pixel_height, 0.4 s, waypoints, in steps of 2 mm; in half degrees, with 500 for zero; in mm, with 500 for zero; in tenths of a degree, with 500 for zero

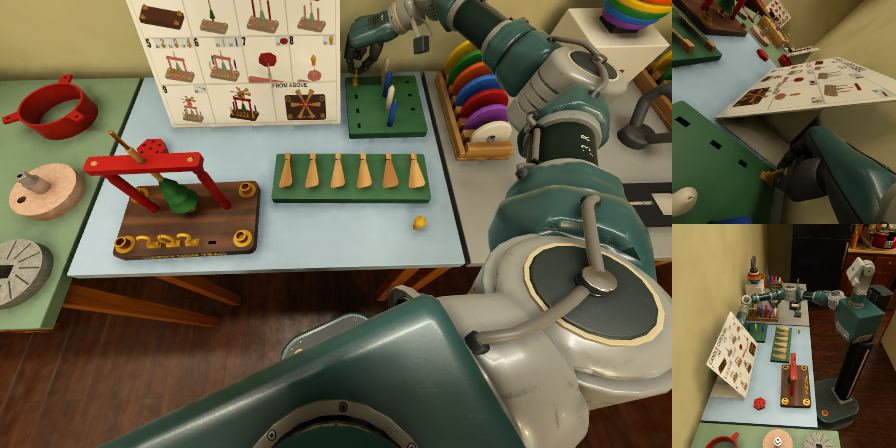R 52 445 631, -17 96 20, -98 -17 1, 0, tips 15 38 124, 16 56 125, 6 44 71, -10 40 63, -21 39 57. Base. Camera 1326, 0 91 41, 100 0 0

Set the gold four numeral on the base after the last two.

R357064446t500503499i500498499m500500499r500500500l500500500 B500500500
